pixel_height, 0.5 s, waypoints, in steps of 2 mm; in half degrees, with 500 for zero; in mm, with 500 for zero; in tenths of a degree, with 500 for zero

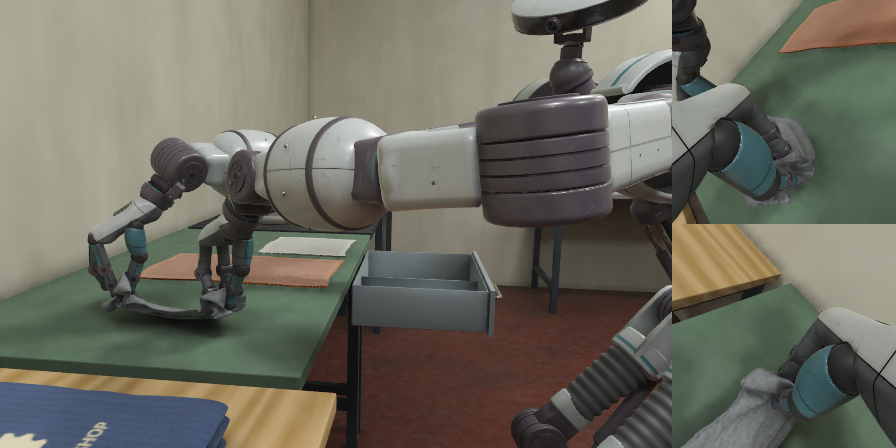R -397 281 1006, 1 100 1, -98 2 -22, 2, tips 20 44 154, 29 65 156, 6 67 156. L -192 278 948, -5 100 5, 73 7 -68, 2, tips 21 -42 154, 30 -64 155, 5 -63 154. Base. Camera 1149, 0 16 99, 100 -1 0

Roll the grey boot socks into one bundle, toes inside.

R119284436502500492498t505537484i500474488m501486493 L216286440508488510498t505463484i498525489m501510495 B500500500
